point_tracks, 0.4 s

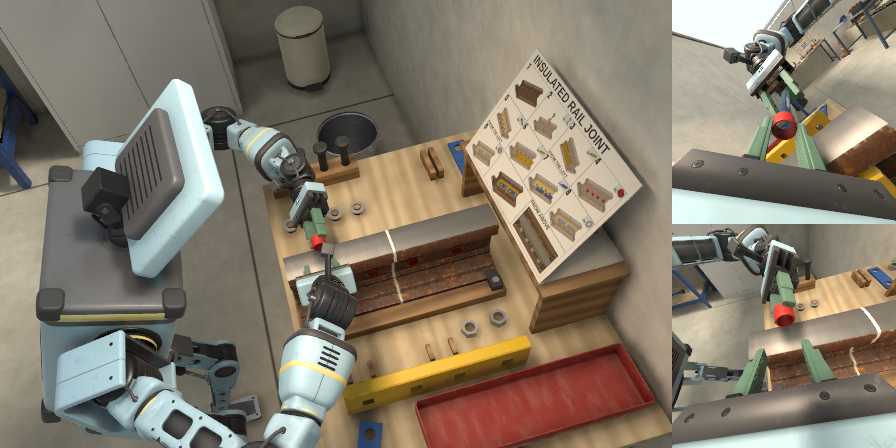R -31 94 1257, -12 -27 96, 97 -25 5, 48. L -41 31 1311, 25 76 -60, -39 65 65, 31. Base. Camera 1316, -12 -60 -79
0: (326.2, 288.2, 1.142)
1: (304.8, 271.1, 1.255)
2: (335.9, 262.9, 1.258)
10: (305.0, 197.4, 1.384)
11: (312.5, 244.1, 1.328)
12: (321.0, 229.5, 1.294)
base: (0.000, 0.000, 0.000)

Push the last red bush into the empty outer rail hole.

0: (326.5, 281.8, 1.156)
1: (305.4, 265.4, 1.269)
2: (336.2, 257.3, 1.272)
10: (304.9, 197.4, 1.384)
11: (313.5, 242.2, 1.323)
12: (319.8, 231.4, 1.299)
